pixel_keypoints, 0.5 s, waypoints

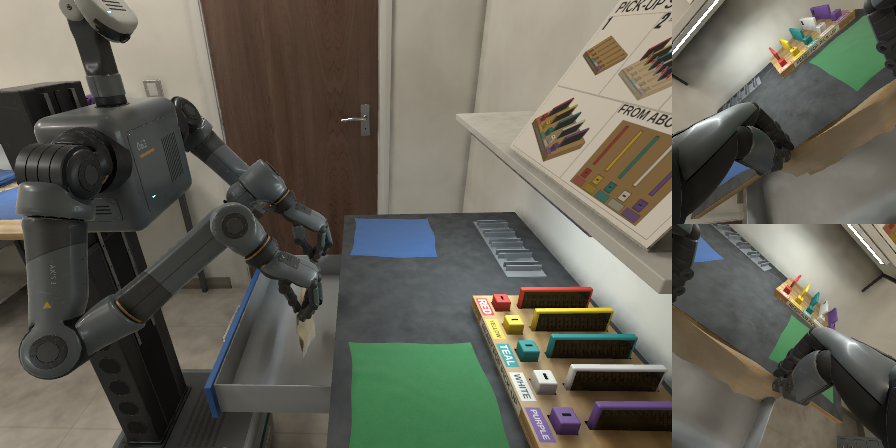R -64 163 736, 5 89 45, 100 -2 -7, 0, tips 17 33 123, 24 48 124, 6 49 125, -13 48 121. L -57 76 909, 4 89 45, -100 2 6, 0, tips 15 -45 121, 24 -54 125, 6 -58 123, -13 -50 121. Base. Camera 1379, -5 -89 -45

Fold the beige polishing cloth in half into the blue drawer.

R466569521467643521477643520t504533485i498480490m500489494r500500500 L477499520476564519484563519t506475487i498521490m500505497r500500500 B500500500
